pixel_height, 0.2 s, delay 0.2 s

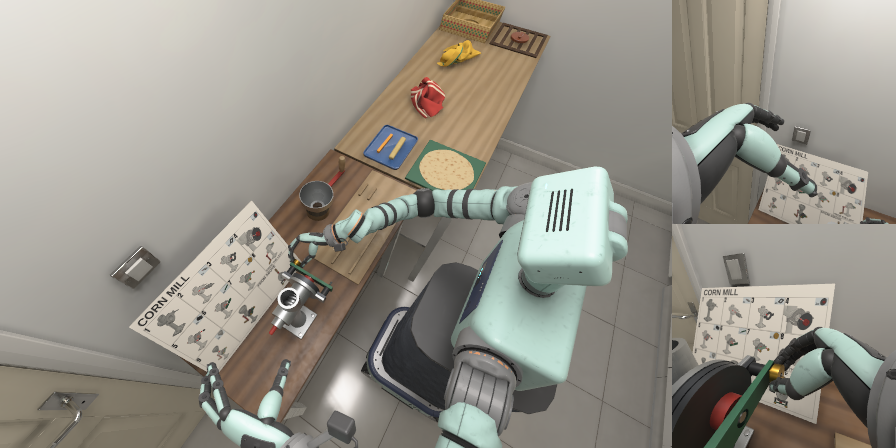R -114 806 355, -48 64 -61, -84 -12 54, 18, tips 7 22 104, 19 51 104, 5 54 105. L -121 467 43, -20 50 84, 97 22 10, 81, tips 13 10 103, 18 -89 104, 3 -89 105. Base. Camera 982, 0 86 51, 100 0 0

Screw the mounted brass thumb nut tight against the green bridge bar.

R296260174479499467482t517546470i498474486m499482490 L248368515 B500500500
